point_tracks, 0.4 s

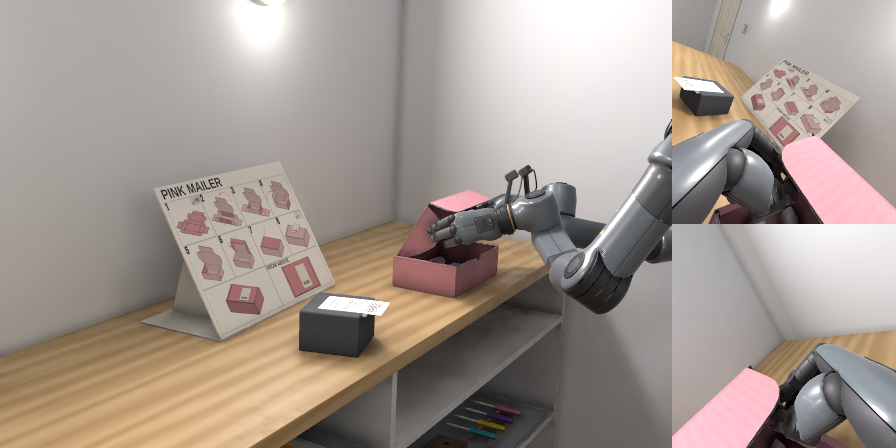R 324 -18 2025, -89 36 27, 20 -22 95, 2, tips 16 33 123, 24 54 126, 6 50 123, -13 52 120. L 221 18 1864, -58 26 77, 77 -12 62, 3, tips 18 -36 123, 25 -59 127, 6 -52 124, -14 -43 56. Base. Camera 1406, 2 -98 -22
0: (522.6, 196.4, 1.992)
1: (473.5, 216.2, 2.014)
2: (473.9, 214.2, 2.035)
3: (0.016, 0.033, 0.123)
4: (0.024, 0.054, 0.126)
5: (0.006, 0.050, 0.123)
6: (-0.013, 0.052, 0.120)
10: (477.2, 216.3, 1.772)
11: (441.6, 230.7, 1.871)
12: (434.1, 232.0, 1.857)
13: (0.018, -0.036, 0.123)
14: (0.025, -0.059, 0.127)
15: (0.006, -0.052, 0.124)
16: (-0.014, -0.043, 0.056)
base: (0.000, 0.000, 0.000)

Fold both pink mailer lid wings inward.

0: (525.9, 207.2, 1.997)
1: (476.8, 226.6, 2.018)
2: (477.0, 224.7, 2.037)
3: (0.018, 0.047, 0.119)
4: (0.023, 0.039, 0.120)
5: (0.006, 0.049, 0.122)
6: (-0.013, 0.052, 0.121)
10: (480.6, 230.5, 1.768)
11: (445.2, 243.3, 1.869)
12: (438.5, 244.4, 1.857)
13: (0.017, -0.045, 0.120)
14: (0.023, -0.041, 0.121)
15: (0.006, -0.047, 0.122)
16: (-0.013, -0.043, 0.056)
